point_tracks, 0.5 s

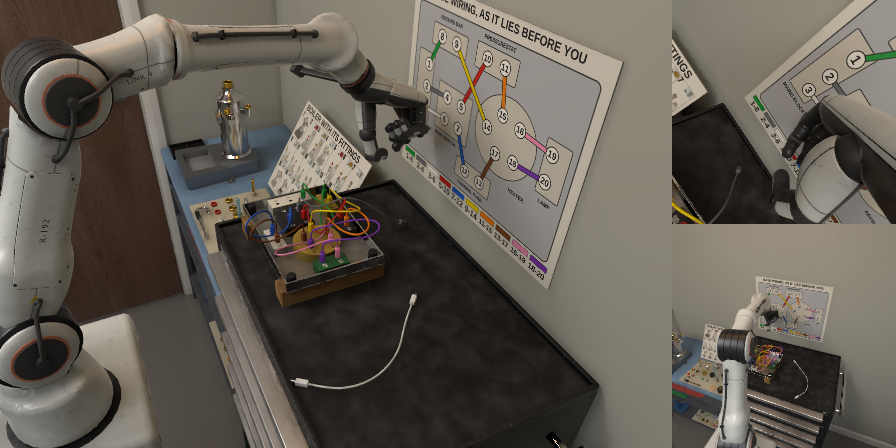R 112 -136 1083, 17 85 49, 72 -45 54, 8, tips 24 45 155, 25 88 157, 9 61 105, -14 57 94, -30 56 85. Base. Camera 740, 0 -80 -60
0: (383.4, 96.9, 1.024)
1: (386.1, 157.7, 1.075)
2: (395.4, 152.3, 1.090)
3: (0.024, 0.045, 0.155)
4: (0.025, 0.088, 0.157)
5: (0.009, 0.061, 0.105)
6: (-0.014, 0.057, 0.094)
7: (-0.030, 0.056, 0.085)
base: (0.000, 0.000, 0.000)

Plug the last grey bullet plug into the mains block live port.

0: (391.0, 114.0, 1.046)
1: (383.8, 171.4, 1.105)
2: (397.4, 170.2, 1.107)
7: (-0.030, 0.056, 0.084)
